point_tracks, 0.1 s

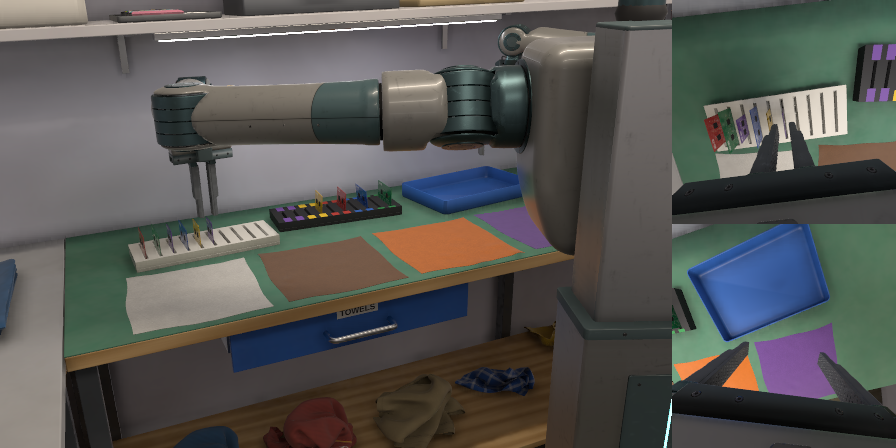R 430 -186 1562, 4 94 34, 100 -3 -5, 128. L -288 -30 1411, 4 94 34, 91 -18 38, 20. Base. Camera 534, -4 -94 -34
0: (511.4, 99.0, 1.521)
1: (478.6, 148.7, 1.565)
2: (539.0, 146.8, 1.558)
10: (200.3, 157.2, 1.370)
11: (215.1, 208.0, 1.419)
12: (197.7, 211.0, 1.404)
base: (0.000, 0.000, 0.000)

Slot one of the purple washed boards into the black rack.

0: (511.3, 99.0, 1.521)
1: (478.5, 148.6, 1.565)
2: (538.9, 146.8, 1.558)
10: (200.3, 158.4, 1.371)
11: (215.0, 209.0, 1.420)
12: (197.7, 212.0, 1.405)
